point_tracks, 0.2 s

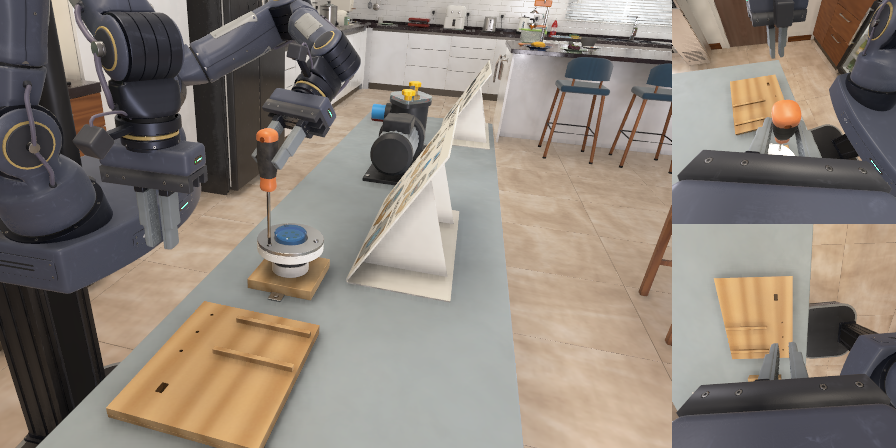R -217 15 603, -6 90 43, -98 -14 16, 13. L -106 -107 772, -48 82 -30, -82 -29 50, 32. Base. Camera 486, 5 -90 -43
0: (150.5, 142.0, 0.551)
1: (173.3, 237.3, 0.600)
2: (148.8, 233.5, 0.605)
10: (305.7, 100.3, 0.809)
11: (256.5, 152.8, 0.785)
12: (281.0, 159.9, 0.759)
base: (0.000, 0.000, 0.000)

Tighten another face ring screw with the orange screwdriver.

0: (150.6, 141.9, 0.551)
1: (173.3, 237.2, 0.600)
2: (148.9, 233.5, 0.605)
10: (309.8, 103.8, 0.806)
11: (259.2, 155.3, 0.786)
12: (276.9, 161.7, 0.762)
